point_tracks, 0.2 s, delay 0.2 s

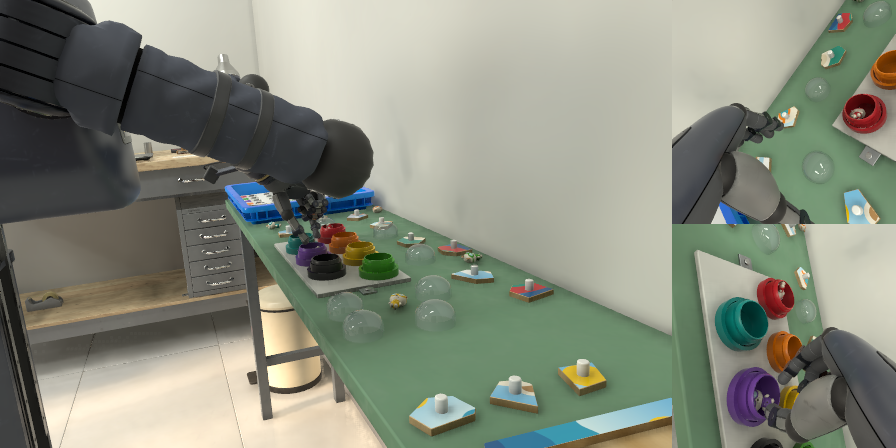R -49 19 1020, 39 92 2, 50 -23 84, 12, tips 15 28 124, 15 66 125, 7 44 71, -10 41 63, -22 40 57. L -71 -113 1257, 8 97 22, -99 4 15, 96, tips 15 12 123, 21 -106 124, 4 -106 125, -13 -107 122, -28 -104 102. Base. Camera 301, -8 -97 -22
0: (283.1, 173.6, 1.017)
1: (304.0, 235.4, 1.006)
2: (313.4, 231.1, 1.033)
3: (0.015, 0.028, 0.124)
4: (0.015, 0.066, 0.125)
5: (0.007, 0.044, 0.071)
6: (-0.010, 0.041, 0.063)
7: (-0.022, 0.040, 0.057)
10: (299.0, 120.3, 1.230)
11: (279.1, 175.0, 1.265)
12: (328.9, 172.1, 1.248)
13: (0.015, 0.012, 0.123)
14: (0.021, -0.106, 0.124)
15: (0.004, -0.106, 0.125)
16: (-0.013, -0.107, 0.122)
17: (-0.028, -0.104, 0.102)
base: (0.000, 0.000, 0.000)

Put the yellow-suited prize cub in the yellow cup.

0: (285.0, 171.7, 1.011)
1: (305.3, 234.1, 1.000)
2: (315.0, 229.8, 1.027)
3: (0.015, 0.027, 0.124)
4: (0.015, 0.067, 0.125)
5: (0.007, 0.043, 0.073)
6: (-0.010, 0.041, 0.064)
7: (-0.021, 0.040, 0.059)
10: (299.1, 120.3, 1.230)
11: (279.1, 175.0, 1.265)
12: (328.9, 172.1, 1.248)
